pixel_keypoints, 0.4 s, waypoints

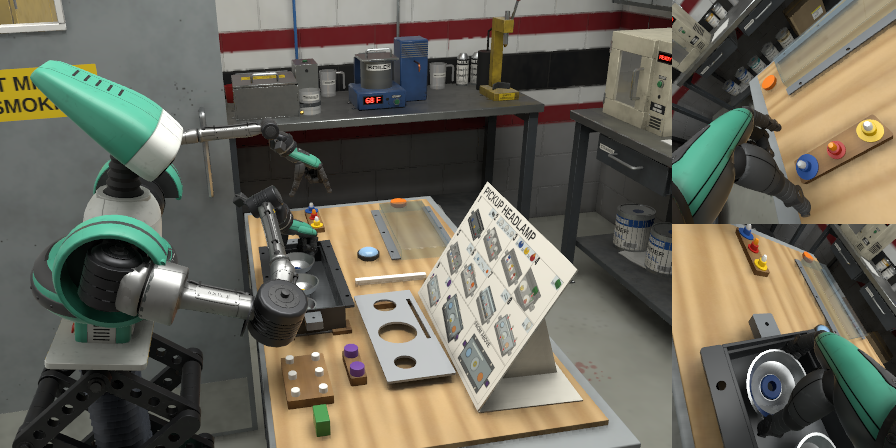R -99 89 1603, 2 91 42, 62 -34 71, 90, tips 15 -6 124, 24 99 125, 6 97 125, -10 43 56, -22 41 51. L -75 -97 1941, 4 91 40, -98 11 -14, 67, tips 15 9 123, 15 -103 125, 6 -43 75, -10 -40 66, -22 -40 60. Base. Camera 773, -3 -92 -40

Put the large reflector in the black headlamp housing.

R456486498442567497474540500t500497500i500504500m500504500r500500500l501499500 L472392500463451501484448499t501487501i500519501m500500500r500500500l500500500 B500500500
